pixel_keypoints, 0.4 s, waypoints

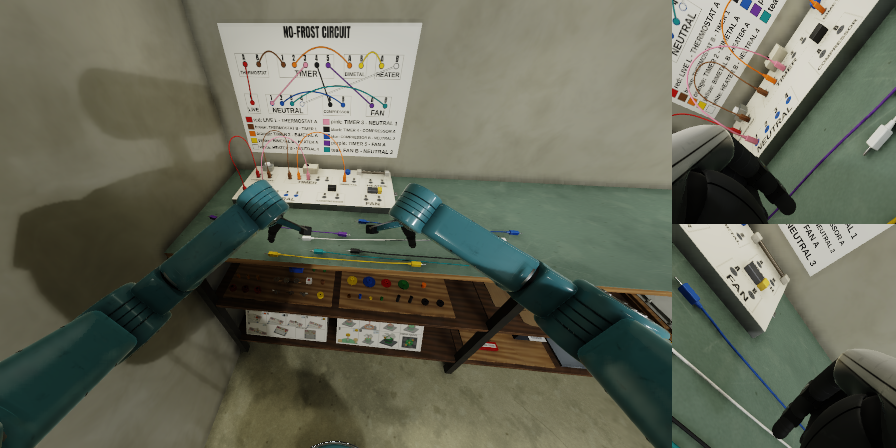R 203 36 591, 28 70 65, 25 -71 66, 13, tips 15 27 124, 16 67 125, 6 44 74. L -171 24 606, -27 67 69, 5 73 -69, 14, tips 15 -27 124, 16 -67 126, 6 -44 75. Base. Camera 525, 0 -75 -66

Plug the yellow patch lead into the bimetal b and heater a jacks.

R559496572584541524582530518t500500500i500500500m500500500 L460487581434525546437516538t500501500i500500500m500500500 B500500500
